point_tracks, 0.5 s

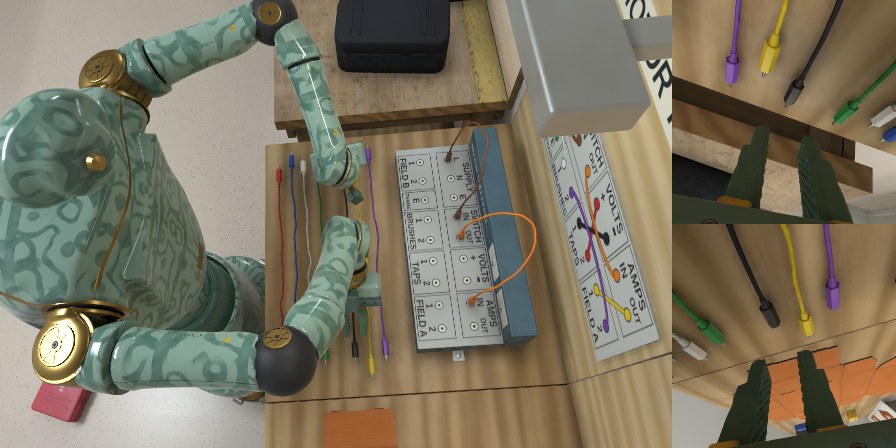R 38 209 1027, 10 87 48, 99 -5 -12, 22. L 10 -162 1181, 4 -25 97, -97 21 10, 23. Base. Camera 1109, -8 -39 -92
0: (348.7, 278.8, 0.970)
1: (343.7, 328.7, 1.029)
2: (364.8, 328.2, 1.024)
10: (337.2, 159.1, 1.065)
11: (330.2, 154.0, 1.183)
12: (348.5, 149.9, 1.179)
base: (0.000, 0.000, 0.000)

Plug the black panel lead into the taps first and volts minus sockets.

0: (349.1, 280.3, 1.009)
1: (344.1, 332.7, 1.056)
2: (364.6, 331.0, 1.054)
10: (339.6, 173.3, 1.105)
11: (331.0, 159.9, 1.218)
12: (349.2, 158.1, 1.215)
